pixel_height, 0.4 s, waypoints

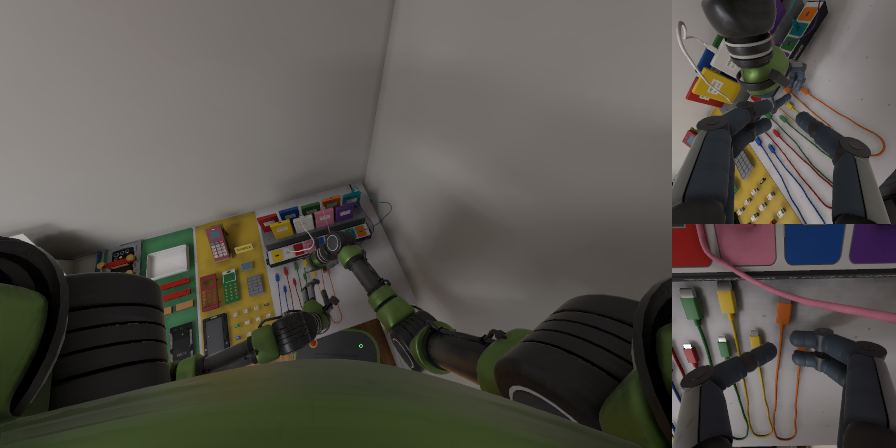R -55 933 306, -2 100 9, 93 -1 38, 13, tips 0 -16 130, 12 14 130, -12 15 131. L -53 792 186, 0 63 78, 66 59 -47, 26, tips 0 22 146, 12 -21 147, -12 -21 147. Base. Head 3 62. Camera 953, 0 88 47, 100 0 0

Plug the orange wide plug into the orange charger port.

R318258008490512499500t500500500i500500500m500499500 L315289160507516507501t500500500i500500500m500500500 E500500
